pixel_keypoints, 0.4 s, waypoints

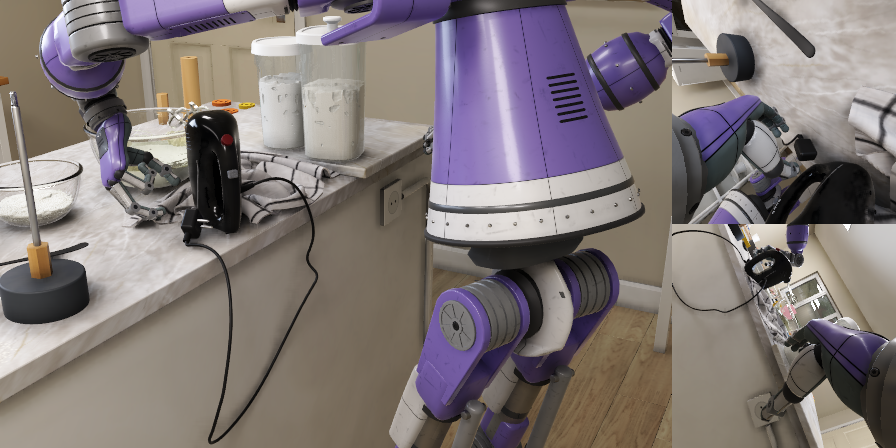R 226 -124 1549, -46 55 70, -89 -32 -33, 96, tips 15 -12 123, 21 106 124, 4 106 125, -13 107 122. L -269 -45 1277, 78 52 34, 26 -77 58, 52, tips 15 -13 124, 24 -80 125, 6 -80 125, -10 -40 66. Base. Camera 1346, -2 -93 -36

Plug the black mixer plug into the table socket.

R655340500642415499593386501m500501500r500500500 L285426518361461517342515516t500500500i500500500m500500500r500500500 B500500500
